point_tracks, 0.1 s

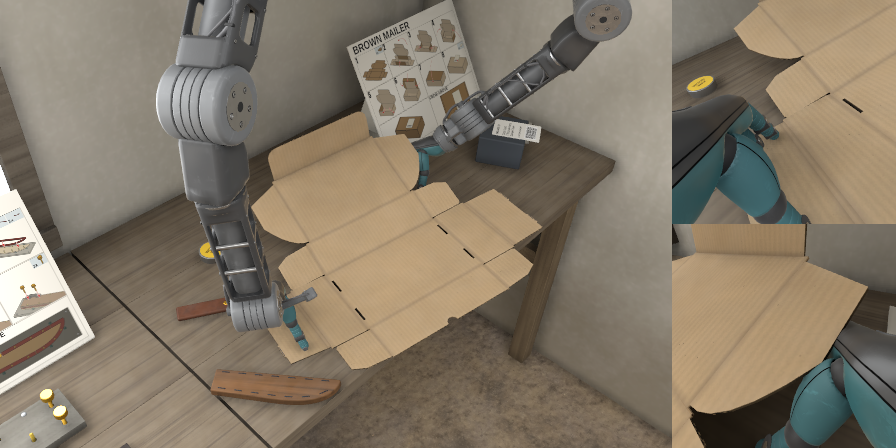R 150 -84 1546, -29 94 17, -85 -34 41, 49, tips 15 3 124, 16 90 125, 6 43 74, -10 40 66. L -81 184 1260, 34 63 70, 34 61 -72, 74, tips 17 13 123, 15 -107 123, 6 -43 74, -10 -40 66. Base. Camera 966, 1 -76 -65
0: (415.9, 136.8, 1.525)
1: (413.0, 191.6, 1.531)
2: (386.6, 182.2, 1.560)
3: (0.015, 0.003, 0.124)
4: (0.016, 0.090, 0.125)
5: (0.006, 0.043, 0.074)
6: (-0.010, 0.040, 0.066)
10: (265.8, 284.1, 1.176)
11: (299.4, 338.6, 1.226)
12: (284.6, 303.2, 1.294)
13: (0.017, 0.013, 0.123)
14: (0.015, -0.107, 0.123)
15: (0.006, -0.043, 0.074)
16: (-0.010, -0.040, 0.066)
base: (0.000, 0.000, 0.000)

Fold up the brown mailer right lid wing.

0: (415.4, 136.8, 1.524)
1: (412.6, 191.6, 1.531)
2: (386.3, 182.2, 1.559)
3: (0.016, 0.003, 0.124)
4: (0.015, 0.090, 0.125)
10: (267.5, 287.8, 1.183)
11: (299.1, 338.8, 1.239)
12: (286.7, 309.0, 1.295)
13: (0.008, 0.009, 0.124)
14: (0.012, -0.108, 0.122)
15: (0.006, -0.043, 0.075)
16: (-0.011, -0.040, 0.066)
